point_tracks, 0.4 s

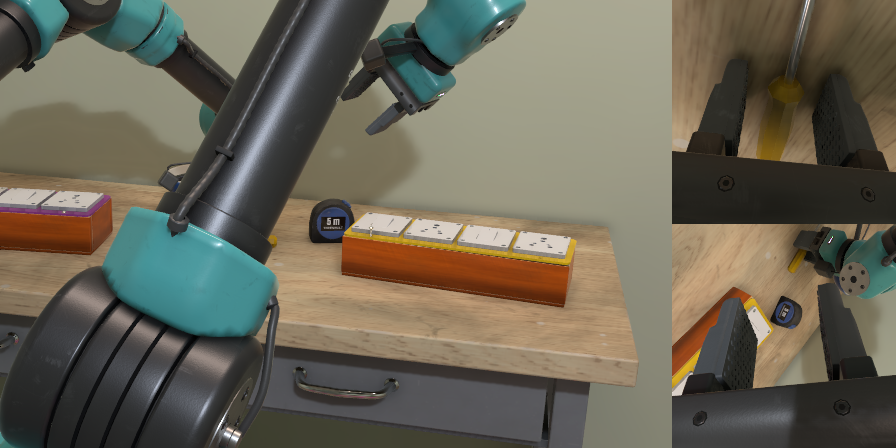R 38 -141 1172, -64 55 55, -59 -80 11, 42. L -161 21 1516, -3 95 30, 1 -30 95, 44. Camera 506, 3 -95 -31
0: (435.2, 42.1, 1.106)
1: (381.8, 126.5, 1.168)
2: (351.5, 86.3, 1.175)
10: (232.5, 162.0, 1.479)
11: (234.8, 230.0, 1.547)
12: (230.2, 243.0, 1.485)

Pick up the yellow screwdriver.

10: (232.5, 161.9, 1.479)
11: (233.2, 234.3, 1.525)
12: (231.8, 238.3, 1.506)
